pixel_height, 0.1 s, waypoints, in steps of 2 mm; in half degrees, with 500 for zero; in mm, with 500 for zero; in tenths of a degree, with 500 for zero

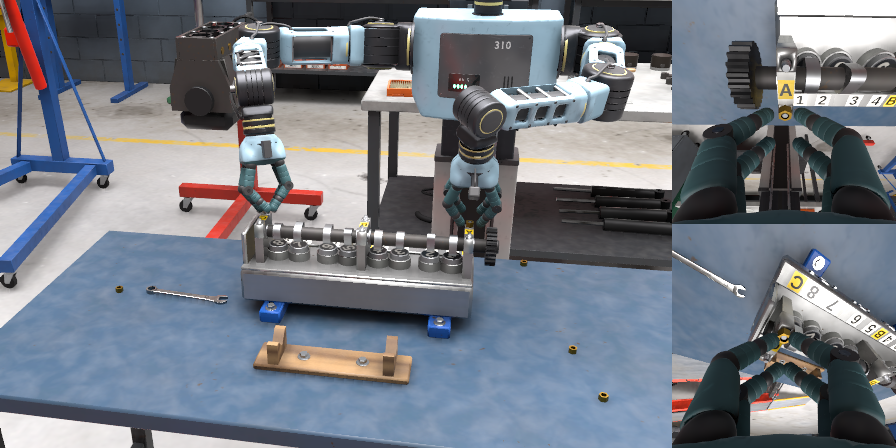R -133 526 1251, 9 96 -28, 94 1 33, 8, tips 18 -12 130, 19 12 130, -19 6 128, -19 -7 128. L 244 530 1214, 5 95 30, -98 0 18, 20, tips 19 18 131, 19 -18 131, -19 -18 131, -19 18 131. Base. Camera 1516, 0 41 91, 100 1 0

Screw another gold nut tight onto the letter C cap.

R259204495500621499492t500507497i500489495m500496497r500504497 L470213493500500500501t500501500i500500500m500499500r500499500 B500500500
